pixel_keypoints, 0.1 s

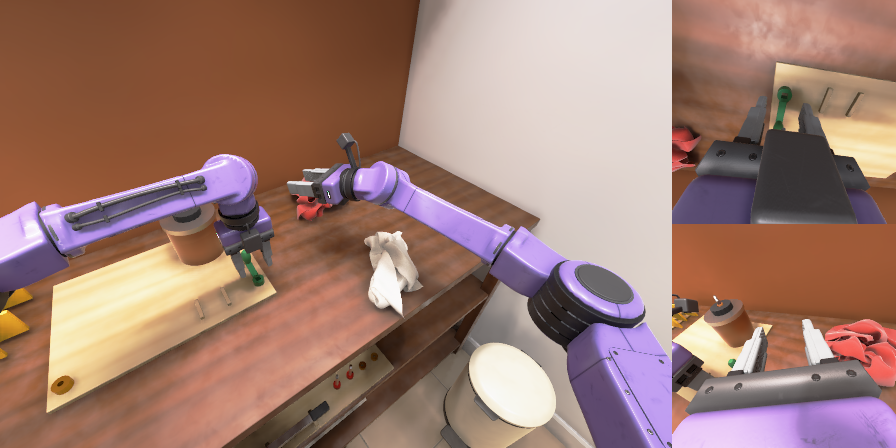R -80 -98 665, -84 -12 54, 50 -56 66, 50. L -173 84 610, 0 76 65, -84 36 -41, 47. Base. Camera 530, 0 -76 -65

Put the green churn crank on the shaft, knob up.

R509439500 L408507525405579522434559521
